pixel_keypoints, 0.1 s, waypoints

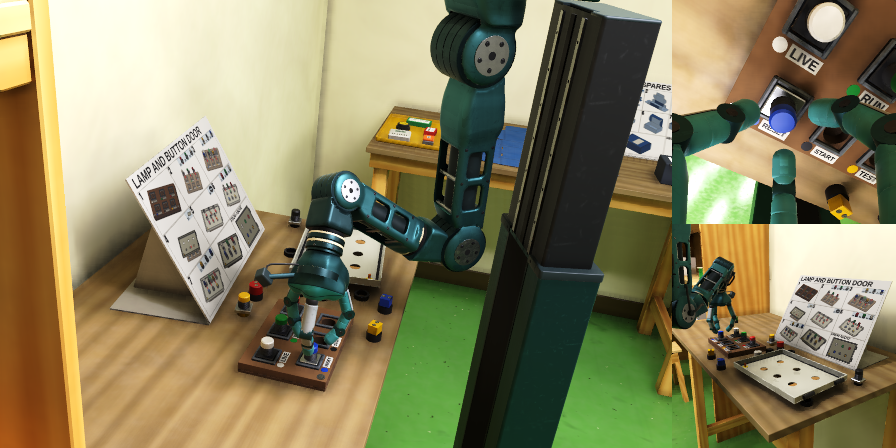R -38 187 1100, -11 90 41, 21 -39 90, 40, tips 0 -28 152, 25 14 153, -24 14 153. Base. Camera 696, 9 -90 -42

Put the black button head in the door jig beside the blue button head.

R481526545466632544482607542t500500500i500500500m499500500
